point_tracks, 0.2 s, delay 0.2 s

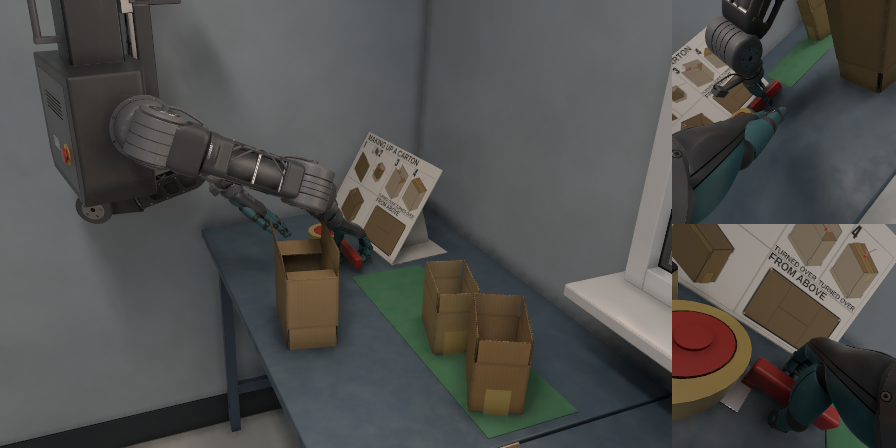R 41 95 1829, 0 91 41, 93 -15 34, 44, tips 14 17 124, 21 77 125, 4 76 125, -12 77 122. L -237 39 1768, -13 91 39, -99 -8 -15, 30, tips 55 -104 75, 26 -143 97, 5 -154 102, -17 -145 97. Base. Camera 1652, 1 -91 -41
0: (349.4, 217.7, 1.780)
1: (338.8, 258.0, 1.819)
2: (359.5, 254.1, 1.840)
3: (0.014, 0.017, 0.124)
4: (0.021, 0.077, 0.125)
5: (0.004, 0.076, 0.125)
6: (-0.012, 0.077, 0.122)
10: (252.6, 197.1, 1.720)
11: (240.2, 236.6, 1.764)
12: (258.3, 237.9, 1.771)
13: (0.055, -0.104, 0.075)
14: (0.026, -0.143, 0.097)
15: (0.005, -0.154, 0.102)
16: (-0.017, -0.145, 0.097)
base: (0.000, 0.000, 0.000)

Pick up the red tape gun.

0: (349.4, 217.9, 1.780)
1: (340.8, 257.8, 1.821)
2: (357.5, 254.7, 1.838)
3: (0.015, 0.023, 0.124)
4: (0.021, 0.069, 0.125)
5: (0.004, 0.069, 0.125)
6: (-0.012, 0.069, 0.122)
10: (252.6, 197.1, 1.720)
11: (240.1, 236.6, 1.764)
12: (258.2, 237.9, 1.771)
16: (-0.017, -0.144, 0.098)
